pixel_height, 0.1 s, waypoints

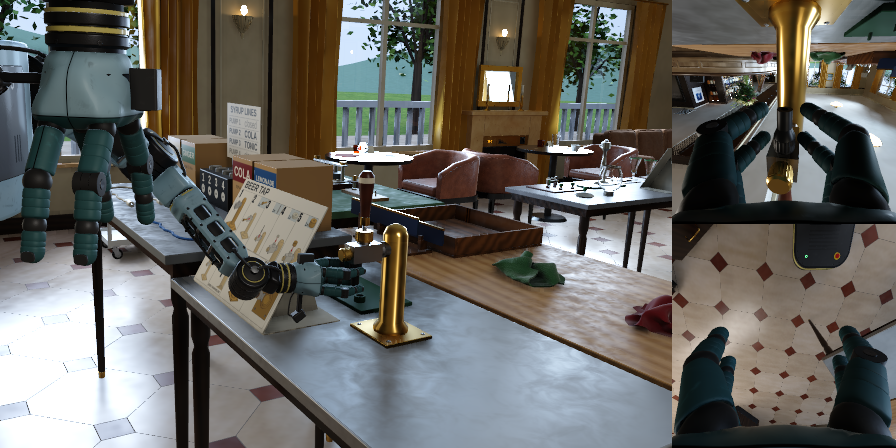R -186 124 520, 0 100 0, 5 0 100, 112, tips 19 -66 131, 19 66 131, -19 66 131, -19 -66 131. L 49 403 1318, 91 7 40, -40 0 92, 32, tips 19 24 131, 19 -24 131, -19 -24 131, -19 24 131. Base. Camera 544, 1 22 98, 100 -4 0

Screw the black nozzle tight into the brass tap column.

R096224419i500500500 L351276140500505500499t500499500i500500500m500500500r500500500 B500500500
